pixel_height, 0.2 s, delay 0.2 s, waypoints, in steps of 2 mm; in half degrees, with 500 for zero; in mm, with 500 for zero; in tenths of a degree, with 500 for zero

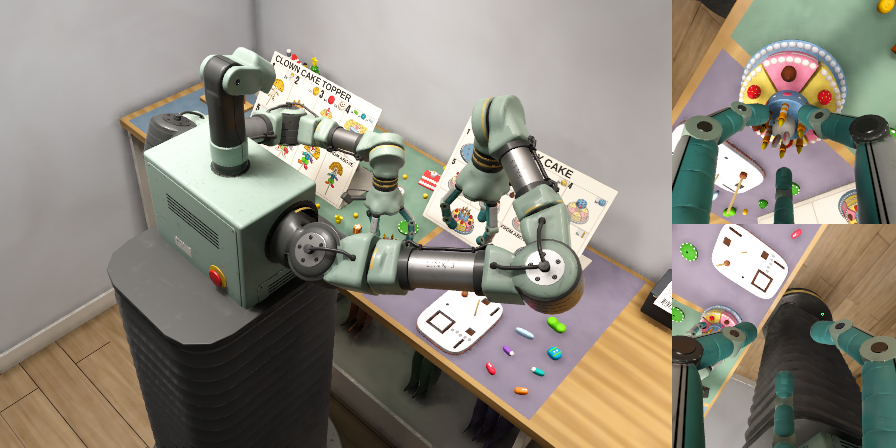R 294 846 911, 0 100 0, -66 0 -75, 53, tips 0 -35 147, 30 17 147, -30 18 146. L 163 1135 1167, 4 99 -15, -49 14 86, 58, tips 0 22 146, 20 -12 147, -56 -33 147. Base. Camera 2018, 3 68 73, 100 -4 0

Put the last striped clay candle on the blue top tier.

R472224586499499500499t500500500i500500500m500500500 L367218481514500504501i500500500m500500500 B500500500
